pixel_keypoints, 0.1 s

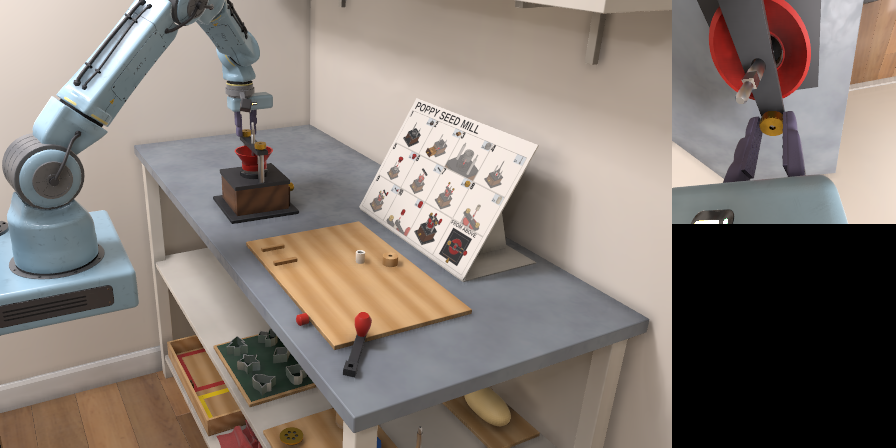R -230 -227 1654, -2 92 40, -88 17 -43, 24. Camera 644, 2 -92 -40

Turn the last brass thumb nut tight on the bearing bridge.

R403286503410359497401359508
